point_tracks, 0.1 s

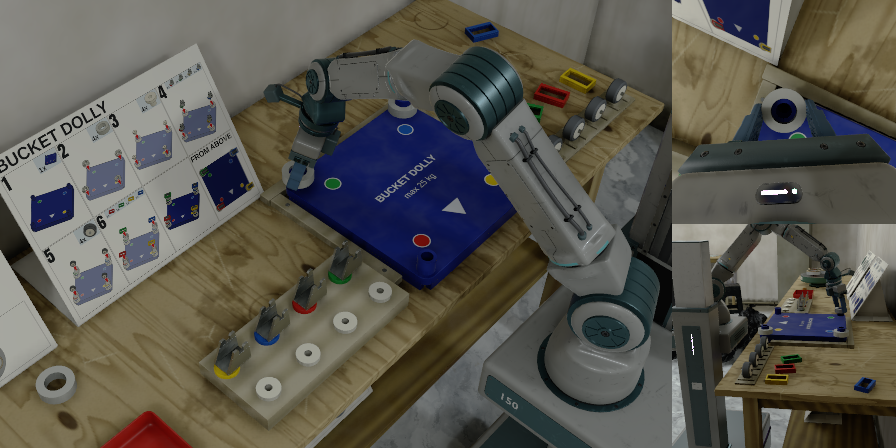R -67 -95 1657, -28 61 74, 24 -70 67, 56. Base. Camera 1200, 1 -69 -72
0: (315.1, 123.3, 1.569)
1: (291.9, 183.9, 1.632)
2: (303.0, 155.9, 1.683)
base: (0.000, 0.000, 0.000)

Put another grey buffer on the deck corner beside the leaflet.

0: (315.2, 126.2, 1.574)
1: (292.9, 184.3, 1.641)
2: (302.2, 160.8, 1.684)
